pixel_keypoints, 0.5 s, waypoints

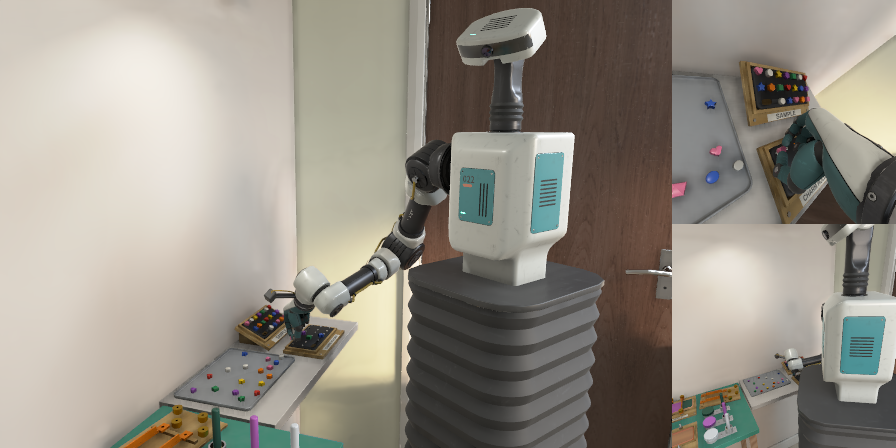R -119 318 1433, -2 97 23, -37 -22 90, 2, tips 18 33 107, 19 57 108, 7 44 69, -10 41 62, -21 39 56. Base. Camera 1445, 0 -98 -19

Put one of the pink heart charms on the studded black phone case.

R457610501458671504456668499t500501499i500498499m500500500r500500500l500500501
